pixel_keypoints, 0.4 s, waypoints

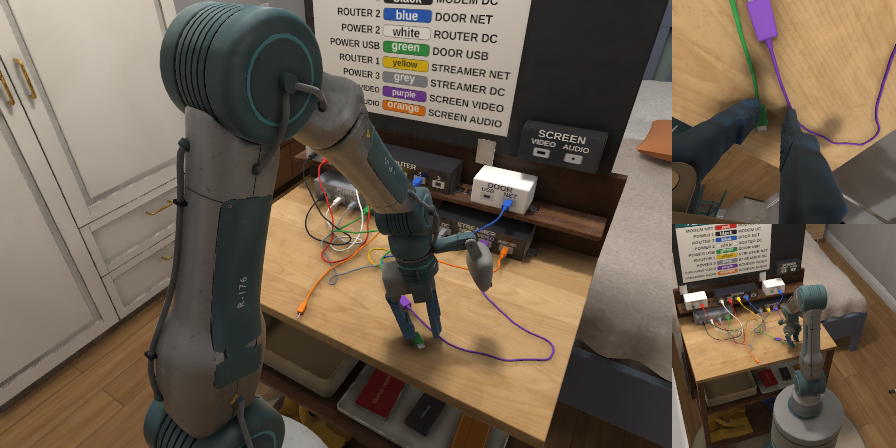R 173 189 805, 27 84 47, 96 -20 -20, 30. Base. Camera 645, -5 -83 -56

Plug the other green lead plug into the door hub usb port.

R565572511571658497593641514 B500500500
